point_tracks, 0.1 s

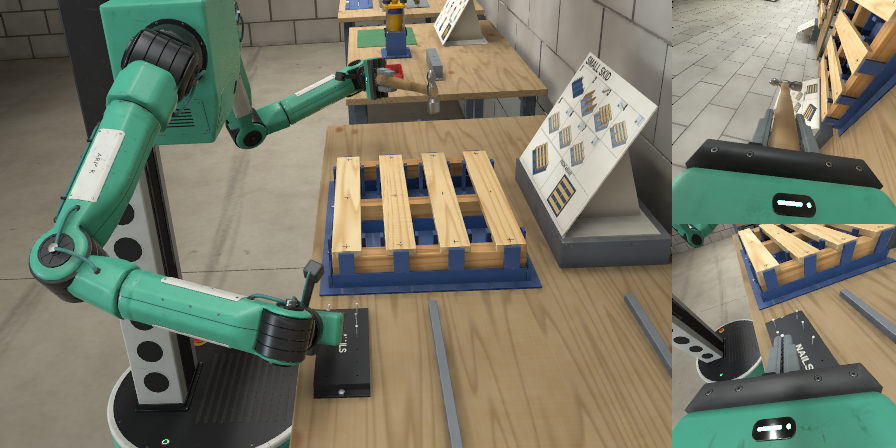R -17 160 1213, 27 2 96, 96 7 -27, 2. L 149 -386 1935, 38 26 -89, 12 94 33, 32. Base. Camera 749, -6 -89 -45
0: (302.9, 325.8, 1.098)
1: (318.8, 316.5, 1.216)
2: (331.1, 317.9, 1.210)
10: (371.2, 76.8, 2.041)
11: (391.0, 90.0, 1.943)
12: (389.2, 70.7, 1.926)
base: (0.000, 0.000, 0.000)

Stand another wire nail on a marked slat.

0: (304.6, 297.2, 1.091)
1: (319.5, 290.5, 1.210)
2: (333.5, 291.9, 1.203)
10: (370.8, 77.9, 2.043)
11: (390.1, 83.7, 1.939)
12: (389.3, 76.3, 1.933)
